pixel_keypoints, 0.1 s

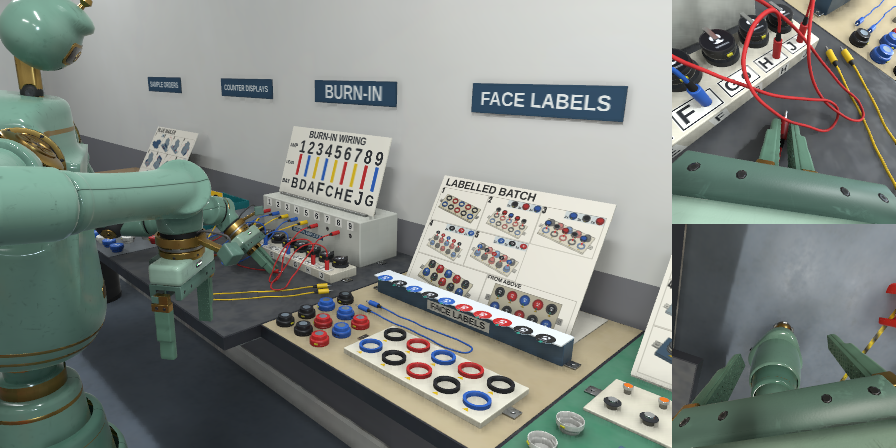R -218 157 806, 0 96 28, -20 27 -94, 110. L -172 116 1458, 69 72 1, -27 27 -93, 11. Base. Camera 528, -1 -96 -28

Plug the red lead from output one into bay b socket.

R347542500 L397513504426563507429560501 B500500500
